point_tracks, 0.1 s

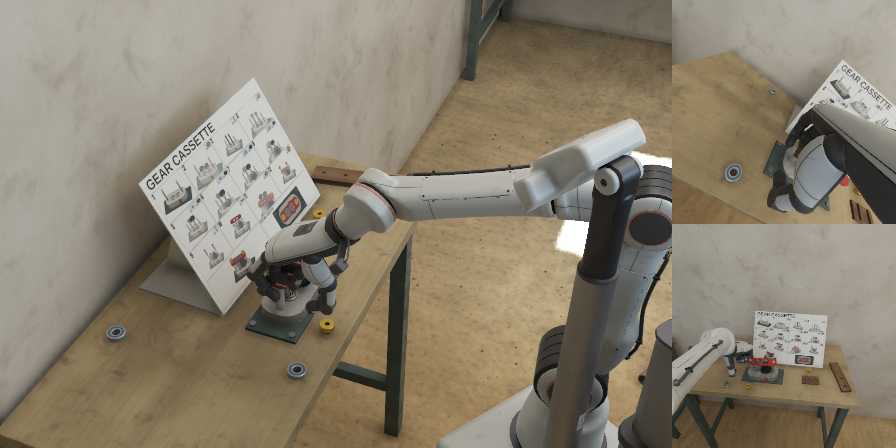R -75 144 1673, -3 79 61, -92 -26 29, 30, tips 23 31 156, 23 102 157, 8 62 105, -14 57 93, -30 55 84. Base. Camera 1246, -1 -79 -62
0: (292.2, 252.3, 1.600)
1: (305.2, 308.8, 1.666)
2: (279.6, 300.9, 1.681)
3: (0.023, 0.031, 0.156)
4: (0.023, 0.102, 0.157)
5: (0.008, 0.062, 0.105)
6: (-0.014, 0.057, 0.093)
7: (-0.030, 0.055, 0.084)
base: (0.000, 0.000, 0.000)

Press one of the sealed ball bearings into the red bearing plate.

0: (293.4, 281.4, 1.586)
1: (307.0, 337.1, 1.652)
2: (281.4, 329.1, 1.667)
7: (-0.030, 0.056, 0.084)
